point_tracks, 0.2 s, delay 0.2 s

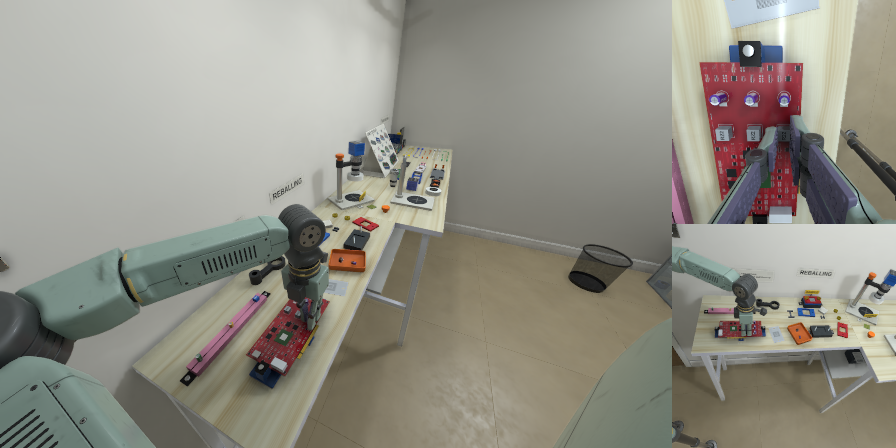R -63 217 548, 0 86 51, 91 21 -35, 12. Base. Camera 521, 0 -86 -52
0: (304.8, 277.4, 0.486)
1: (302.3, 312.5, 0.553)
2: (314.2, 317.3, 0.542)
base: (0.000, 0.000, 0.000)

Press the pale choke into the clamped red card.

0: (304.8, 277.3, 0.486)
1: (299.6, 311.4, 0.556)
2: (317.1, 318.5, 0.539)
